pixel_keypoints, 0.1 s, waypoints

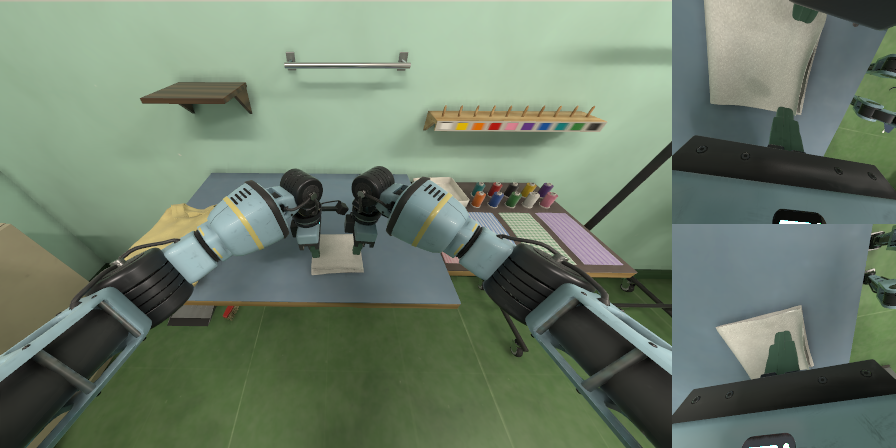R 57 71 618, -10 73 68, 1 68 -73, 0. L -56 79 616, 9 74 66, 0 67 -75, 0. Base. Head 0 43. Camera 532, 0 -73 -68

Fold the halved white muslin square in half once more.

R526492552517534545518542547 L474497552480547547480539546 E503501
